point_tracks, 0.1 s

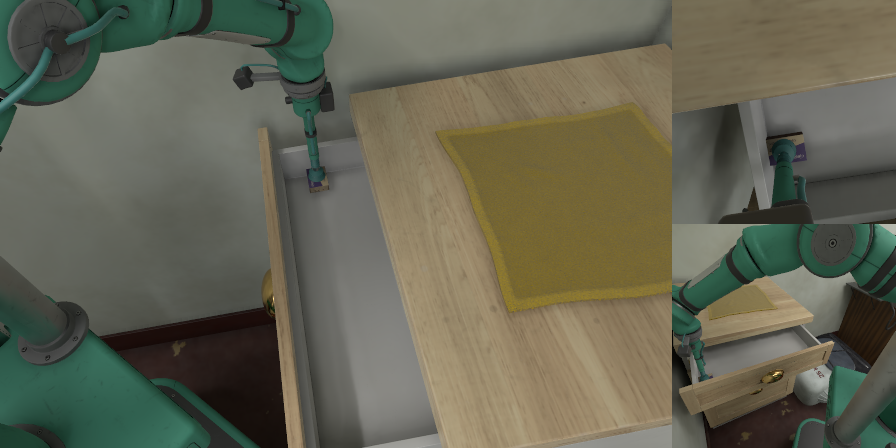R -35 -87 922, 7 60 80, 17 78 -60, 0. Camera 1424, -7 -60 -80
0: (309.2, 127.9, 0.827)
1: (315.5, 172.4, 0.928)
2: (317.0, 180.1, 0.916)

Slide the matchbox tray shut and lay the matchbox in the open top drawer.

0: (309.1, 128.6, 0.827)
1: (315.5, 172.8, 0.929)
2: (317.0, 180.6, 0.917)
